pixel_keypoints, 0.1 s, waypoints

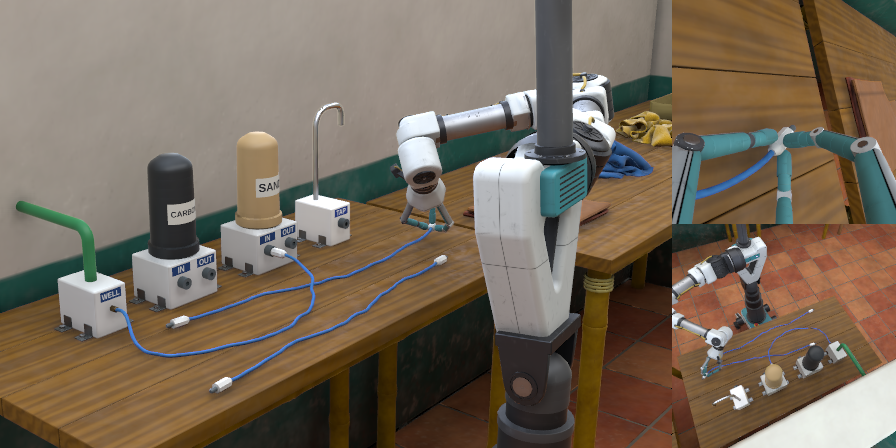R 218 -1 2292, 16 42 89, 93 -38 1, 10, tips 0 -14 198, 5 3 196, -12 7 198. Camera 758, 0 -95 -31

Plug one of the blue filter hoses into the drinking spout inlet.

R596467480582505481589498483t500513496i493496498m514484492
